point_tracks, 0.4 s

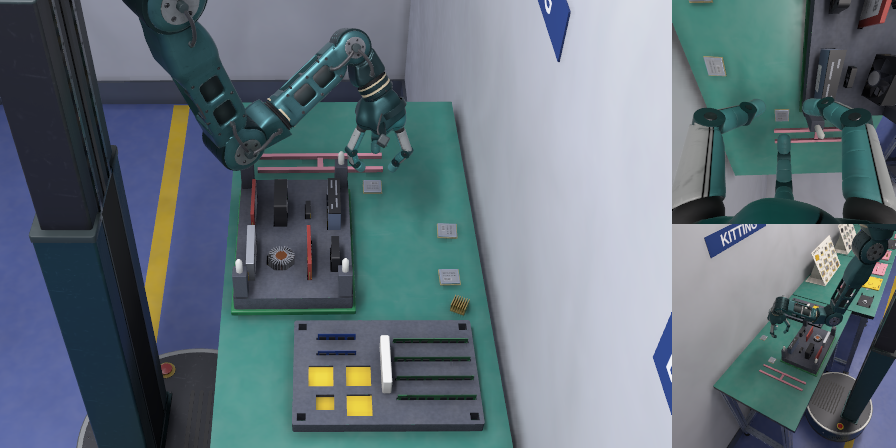R 78 -126 1796, -4 71 71, -87 -37 32, 52, tips 0 -34 153, 30 17 152, -30 17 153. Base. Camera 1351, 1 -70 -71
0: (379.9, 108.4, 1.711)
1: (392.1, 164.3, 1.784)
2: (359.3, 151.5, 1.807)
3: (0.000, -0.034, 0.153)
4: (0.030, 0.017, 0.152)
5: (-0.030, 0.017, 0.153)
base: (0.000, 0.000, 0.000)

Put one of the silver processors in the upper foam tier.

0: (382.5, 103.7, 1.790)
1: (396.6, 153.9, 1.870)
2: (361.7, 148.2, 1.880)
